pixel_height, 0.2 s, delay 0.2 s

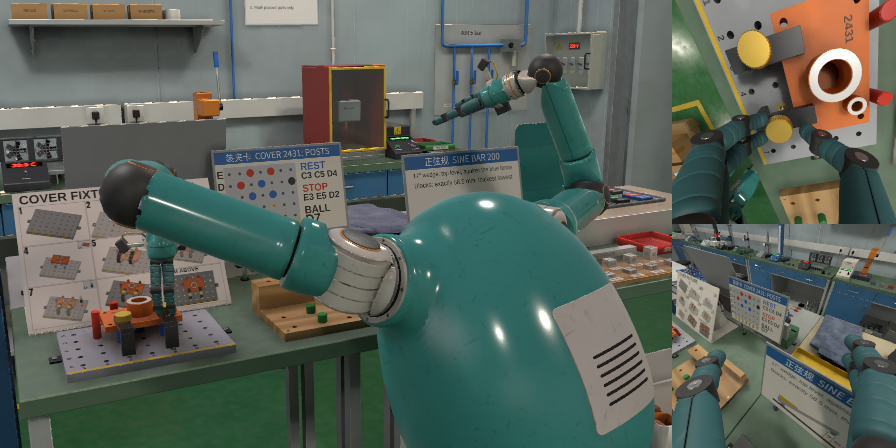R 264 144 1713, -77 42 49, 49 -11 86, 126, tips 0 -75 146, 12 74 147, -12 74 147. L -323 455 1317, 2 100 -3, -12 3 99, 34, tips 0 26 145, 12 -25 146, -12 -25 146. Base. Camera 547, 0 23 97, 100 1 0

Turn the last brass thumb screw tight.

R450113403 L165302092500389501499t500500500i500501500m500500500 B500500500
